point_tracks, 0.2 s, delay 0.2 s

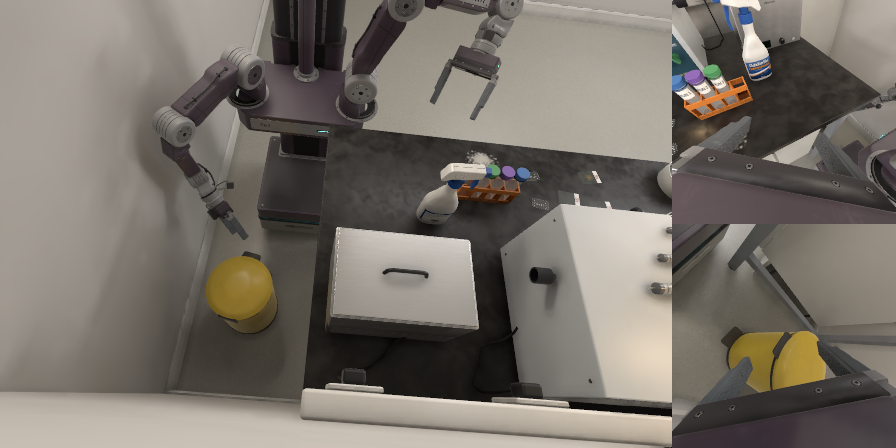R -374 35 1371, 44 77 45, 57 15 -81, 110. L 322 -320 977, -40 87 31, -77 -50 41, 110. Camera 1716, 8 -43 -90
0: (219.2, 207.4, 1.317)
1: (231.9, 229.4, 1.424)
2: (243.7, 235.2, 1.319)
10: (475.3, 62.0, 0.940)
11: (431.8, 97.6, 1.004)
12: (474.7, 114.8, 0.951)

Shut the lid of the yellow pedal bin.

done
